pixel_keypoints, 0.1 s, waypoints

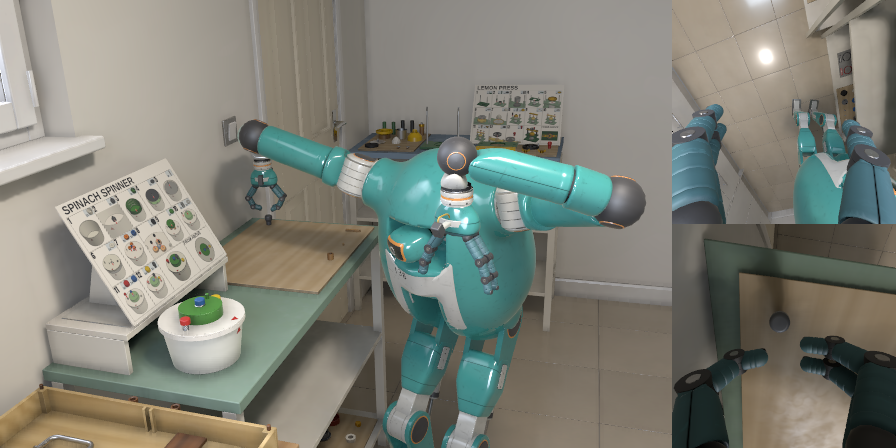R -232 -46 2309, 6 94 34, 98 0 -17, 31, tips 0 -25 130, 12 24 130, -12 24 131. L 231 99 1319, 5 94 33, -76 -18 62, 126, tips 0 75 145, 12 -74 147, -12 -74 147. Base. Camera 775, -5 -94 -33

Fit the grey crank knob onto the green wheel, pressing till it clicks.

R428427509425478509437478510t500500500i500500500m500500500 L619487500587563500652589500 B500500500
